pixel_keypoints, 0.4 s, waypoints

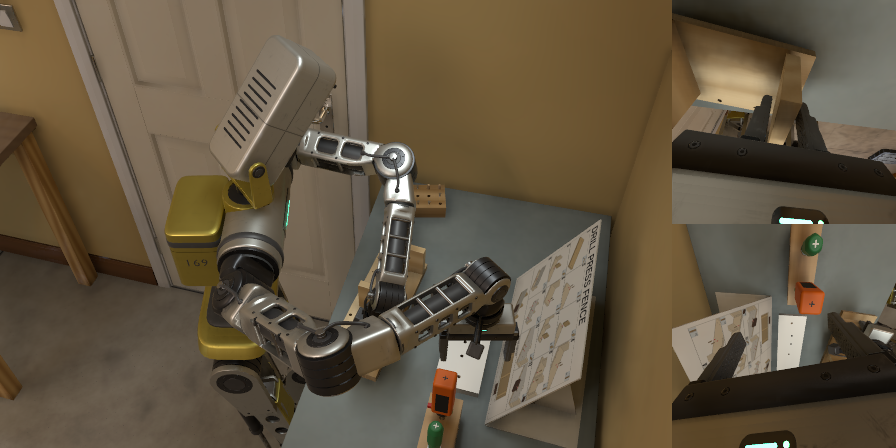R 253 235 1314, 5 69 72, -100 1 7, 104. L 61 271 1614, -21 58 79, -40 68 -61, 30. Base. Camera 1445, -5 -69 -73

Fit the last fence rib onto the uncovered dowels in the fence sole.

R643632500 L538619478 B500500500
